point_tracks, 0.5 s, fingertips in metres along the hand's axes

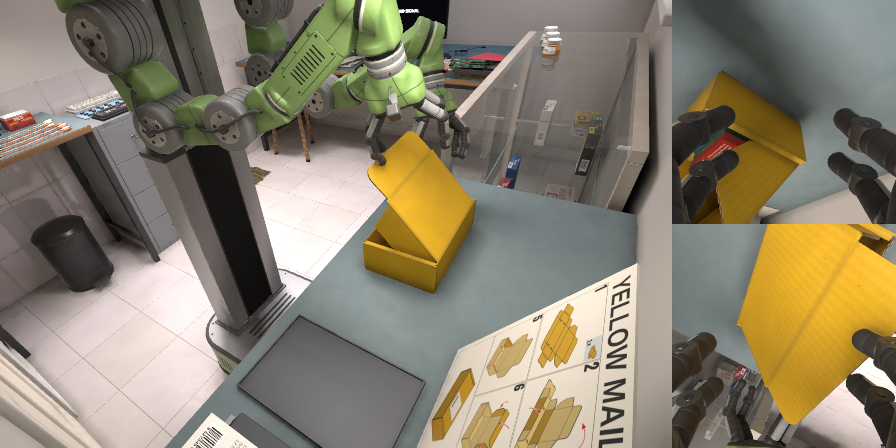R 134 -142 650, 38 61 69, -92 20 33, 95, tips 19 -55 147, 18 56 147, -18 56 147, -18 -56 147. L 243 -158 850, 21 94 27, 97 -23 5, 69, tips 18 42 147, 18 -42 147, -18 -42 147, -18 42 147. Base. Camera 544, -10 -79 -61
0: (392.2, 84.1, 0.567)
1: (443.3, 134.1, 0.631)
2: (379.3, 151.8, 0.669)
3 thumb: (0.019, -0.055, 0.147)
4 index: (0.018, 0.056, 0.147)
5 middle: (-0.018, 0.056, 0.147)
6 ring: (-0.018, -0.056, 0.147)
10: (432.0, 102.3, 0.818)
11: (457.4, 151.1, 0.852)
12: (421.0, 159.5, 0.847)
13 thumb: (0.018, 0.042, 0.147)
14 index: (0.018, -0.042, 0.147)
15 middle: (-0.018, -0.042, 0.147)
16 ring: (-0.018, 0.042, 0.147)
base: (0.000, 0.000, 0.000)

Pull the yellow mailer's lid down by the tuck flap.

0: (391.9, 84.7, 0.566)
1: (443.5, 134.6, 0.630)
2: (378.7, 152.4, 0.668)
4 index: (0.018, 0.057, 0.147)
10: (439.3, 106.5, 0.813)
11: (461.5, 158.1, 0.841)
12: (422.3, 162.6, 0.849)
13 thumb: (0.018, 0.043, 0.147)
